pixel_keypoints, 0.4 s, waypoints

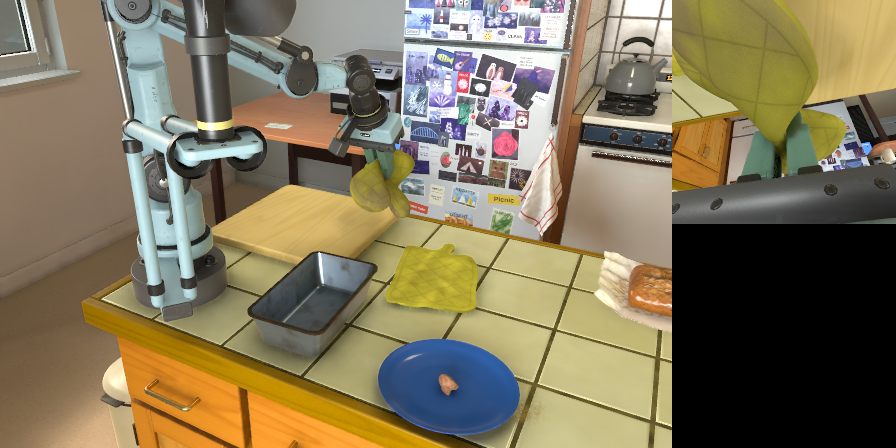R 88 -103 1062, 24 63 74, -86 -21 47, 12. Camera 517, -1 -90 -43

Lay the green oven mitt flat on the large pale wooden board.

R478342545493413550481410542
